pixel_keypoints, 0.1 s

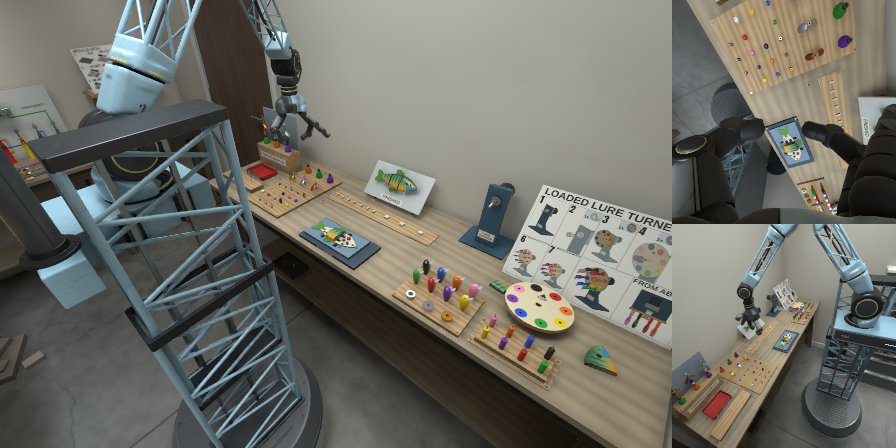R -161 -328 1255, 4 81 59, 94 -24 26, 45, tips 0 -36 158, 30 125 157, 0 33 160, -30 124 157. Base. Camera 773, -4 -81 -59

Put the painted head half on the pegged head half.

R455328501448376499467372502t500500500i500500500m500501500r500500500 B444500503
